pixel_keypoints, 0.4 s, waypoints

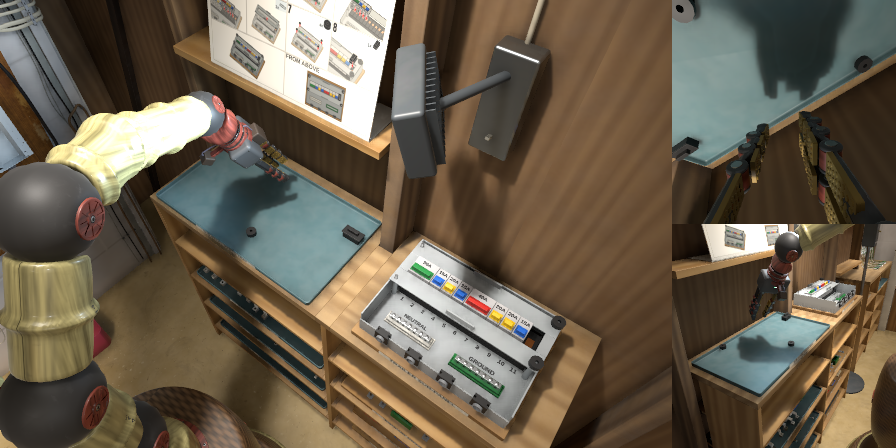R -135 -131 1120, 41 26 87, -36 -83 42, 35. Base. Camera 919, -1 -61 -79

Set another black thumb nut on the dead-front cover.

R382345592416388582405370584 B500500500
